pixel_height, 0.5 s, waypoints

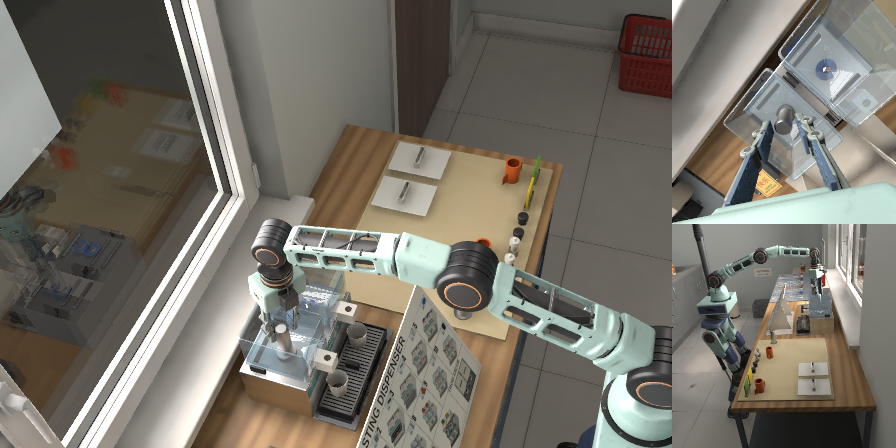R -228 1351 912, -9 100 3, 81 5 59, 40. Base. Camera 1583, -6 75 66, 100 8 0

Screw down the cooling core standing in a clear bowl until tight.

R281326232511380496500 B500500500
